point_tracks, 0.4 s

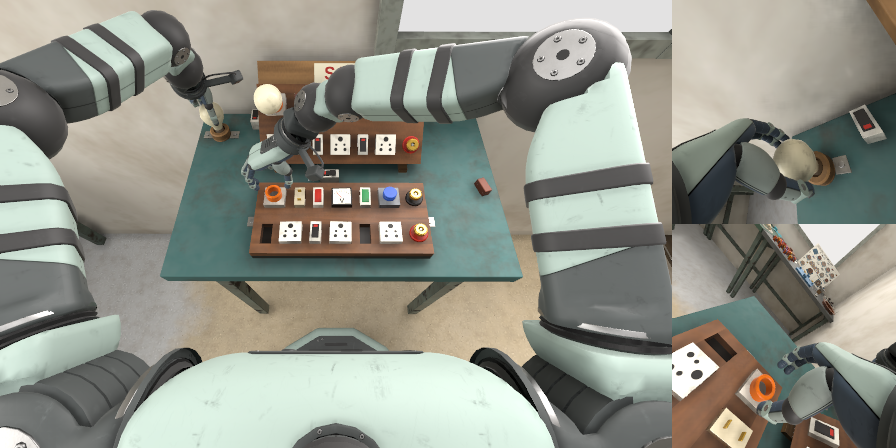R -130 -81 583, -3 48 88, -100 -2 -2, 50, tips 13 9 104, 20 70 105, 5 72 105, -8 34 56. L -298 -268 683, 0 45 89, 49 77 -40, 56, tips 13 -4 105, 20 -74 106, 5 -71 105, -8 -34 55. Base. Head 0 63. Camera 570, 0 -45 -89
0: (258.8, 139.0, 0.478)
1: (288.1, 183.1, 0.584)
2: (253.4, 182.5, 0.582)
3: (0.013, 0.009, 0.104)
4: (0.020, 0.070, 0.105)
5: (0.005, 0.072, 0.105)
6: (-0.008, 0.034, 0.056)
10: (185.6, 61.9, 0.576)
11: (214.4, 120.3, 0.668)
12: (204.1, 100.3, 0.699)
13: (0.013, -0.004, 0.105)
14: (0.020, -0.074, 0.106)
15: (0.005, -0.071, 0.105)
16: (-0.008, -0.034, 0.055)
base: (0.000, 0.000, 0.000)
head: (-0.001, 1.100)

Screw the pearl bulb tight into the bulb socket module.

0: (258.8, 139.0, 0.479)
1: (288.6, 183.1, 0.585)
2: (252.9, 182.4, 0.583)
3: (0.013, 0.008, 0.104)
4: (0.020, 0.071, 0.105)
5: (0.005, 0.073, 0.105)
6: (-0.008, 0.034, 0.055)
10: (186.2, 62.3, 0.578)
11: (214.4, 119.7, 0.671)
12: (204.8, 101.2, 0.699)
13: (0.013, -0.004, 0.104)
14: (0.020, -0.068, 0.106)
15: (0.005, -0.068, 0.105)
16: (-0.009, -0.034, 0.055)
